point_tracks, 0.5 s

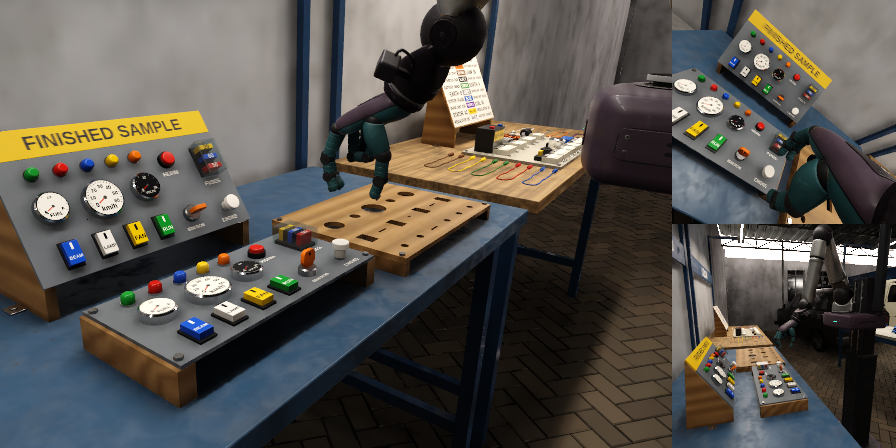R 27 -54 738, -5 94 34, -82 -23 53, 50, tips 15 15 124, 23 79 126, 6 80 125, -10 40 66, -22 39 60. Base. Camera 335, 4 -94 -33
0: (359.6, 97.3, 0.697)
1: (375.4, 189.2, 0.719)
2: (334.1, 179.6, 0.756)
3: (0.015, 0.015, 0.124)
4: (0.023, 0.079, 0.126)
5: (0.006, 0.080, 0.125)
6: (-0.010, 0.040, 0.066)
7: (-0.022, 0.039, 0.060)
base: (0.000, 0.000, 0.000)

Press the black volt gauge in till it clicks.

0: (407.3, 98.8, 0.703)
1: (422.3, 190.0, 0.724)
2: (378.8, 180.9, 0.761)
3: (0.015, 0.014, 0.124)
7: (-0.021, 0.039, 0.060)
